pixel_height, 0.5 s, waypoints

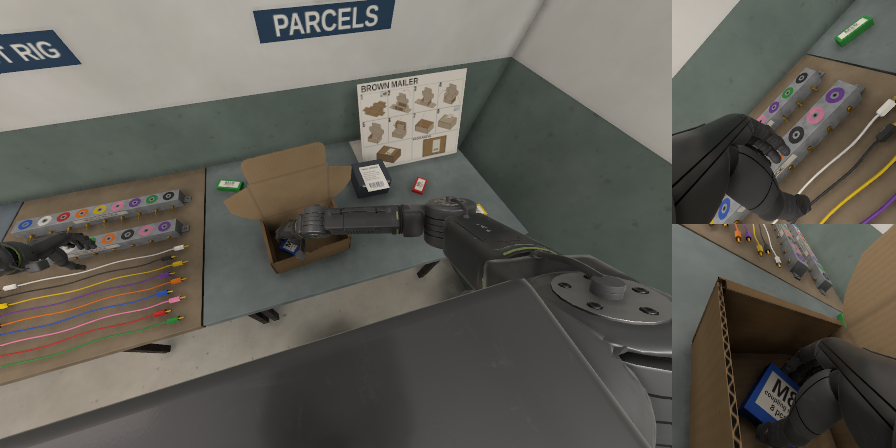R -141 641 316, 0 100 0, -91 0 41, 53, tips 12 7 104, 17 72 105, 4 73 105, -11 73 102, -24 69 92. L -640 534 229, 0 100 0, 17 0 -98, 44, tips 13 -11 105, 18 -68 105, 3 -68 105, -10 -68 102, -23 -71 92. Base. Head -16 58. Camera 661, 0 85 52, 100 0 0

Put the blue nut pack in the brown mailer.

R290244020500500500527t500484499i500514500m500515500r501515500l500517495 L085255128t500500500i500500499m500500500r500500500l500500500
